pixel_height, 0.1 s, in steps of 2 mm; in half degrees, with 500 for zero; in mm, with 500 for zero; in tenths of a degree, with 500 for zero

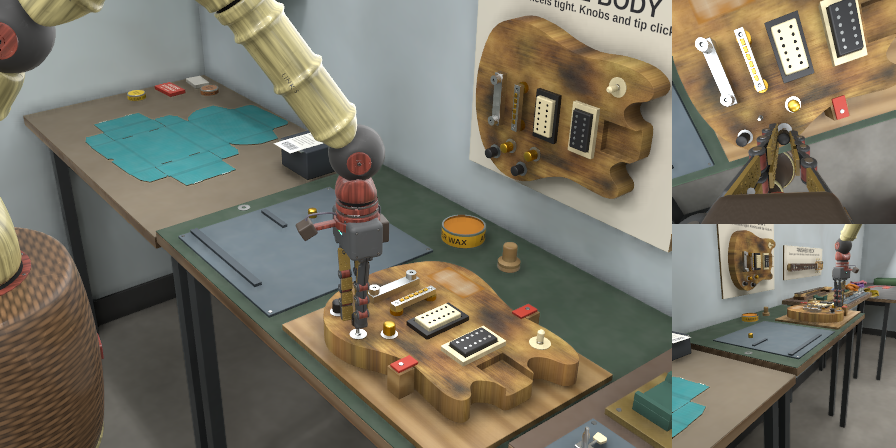R 18 772 1133, 0 100 0, 32 0 -95, 17. Base. Camera 1695, -1 47 88, 100 2 0

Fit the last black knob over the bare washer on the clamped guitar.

R357314459500500500483 B500500500
